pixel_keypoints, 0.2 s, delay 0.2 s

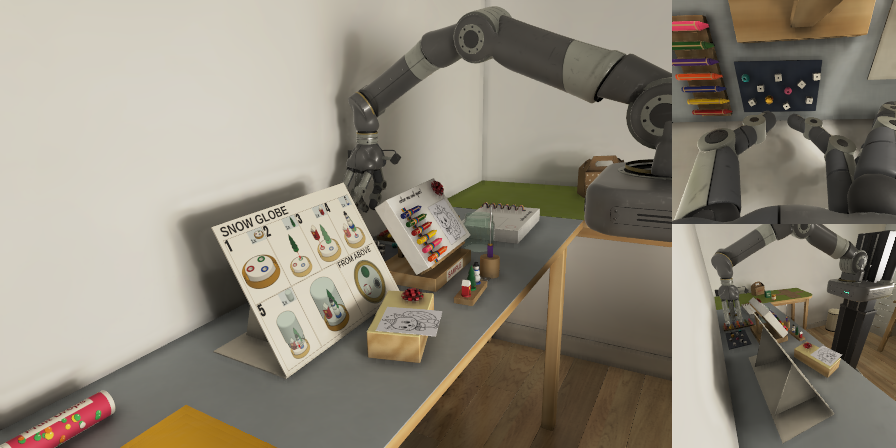R 92 -56 1508, 3 96 28, -64 24 -73, 15, tips 0 -23 175, 30 122 159, 0 15 176, -30 122 159. Camera 518, -6 -96 -27

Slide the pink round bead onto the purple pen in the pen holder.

R528449510535507510525512509t500500501i500502498m500506502r500502498
